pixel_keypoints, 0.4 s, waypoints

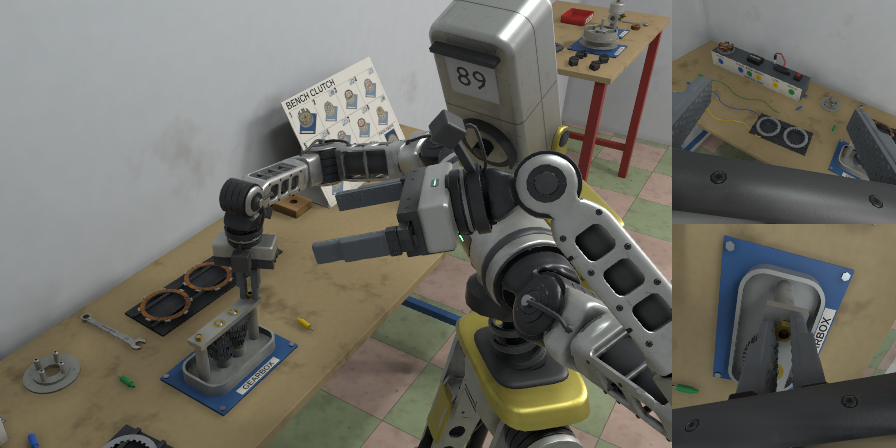R -165 129 1336, 1 84 54, 99 6 -11, 12. L 2 0 718, -94 17 28, 18 -44 88, 110. Base. Camera 956, -1 -84 -54

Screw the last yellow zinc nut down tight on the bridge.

R409523501402599501424602500 L616467500 B500500500
